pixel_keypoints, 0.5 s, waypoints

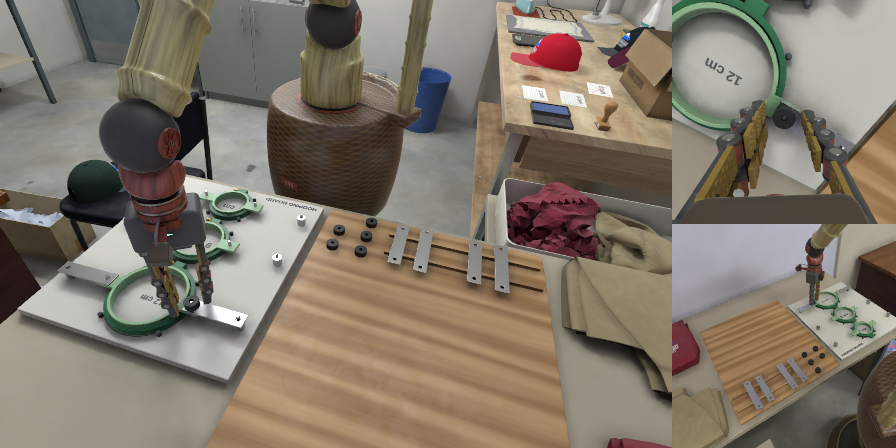R -234 113 619, -5 77 64, 95 -15 26, 38. Base. Camera 559, 4 -77 -64

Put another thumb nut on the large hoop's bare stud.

R389457538385559517414534546 B500500500
